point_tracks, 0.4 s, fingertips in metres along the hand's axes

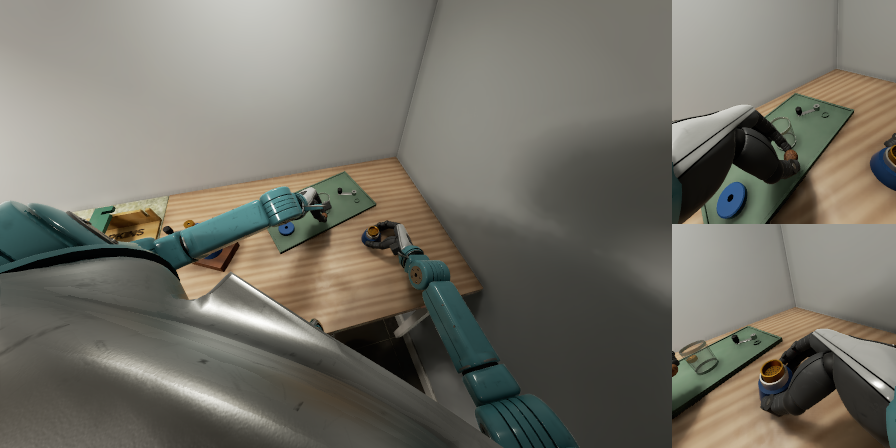R 120 34 697, -71 1 71, 51 -70 51, 49, tips 16 12 125, 22 74 126, 4 79 125. L -39 -29 675, 41 49 77, 15 80 -58, 8, tips 15 -30 124, 16 -61 125, 7 -44 63. Base. Head 30 54. Camera 606, 0 -59 -81
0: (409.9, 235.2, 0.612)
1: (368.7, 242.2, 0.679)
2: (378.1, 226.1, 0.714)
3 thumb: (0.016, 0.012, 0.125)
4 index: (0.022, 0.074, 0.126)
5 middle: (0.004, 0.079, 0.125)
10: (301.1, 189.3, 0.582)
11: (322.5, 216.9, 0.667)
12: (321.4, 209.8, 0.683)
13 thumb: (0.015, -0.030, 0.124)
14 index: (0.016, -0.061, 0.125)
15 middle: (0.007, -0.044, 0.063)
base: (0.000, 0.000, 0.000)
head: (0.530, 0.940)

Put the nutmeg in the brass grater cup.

0: (409.8, 235.2, 0.612)
1: (369.8, 240.4, 0.683)
2: (377.1, 227.8, 0.711)
3 thumb: (0.016, 0.033, 0.122)
4 index: (0.020, 0.060, 0.123)
5 middle: (0.004, 0.072, 0.124)
10: (338.3, 190.9, 0.565)
11: (355.0, 221.0, 0.645)
12: (355.0, 215.6, 0.657)
13 thumb: (0.016, -0.040, 0.121)
14 index: (0.018, -0.051, 0.122)
head: (0.528, 0.940)
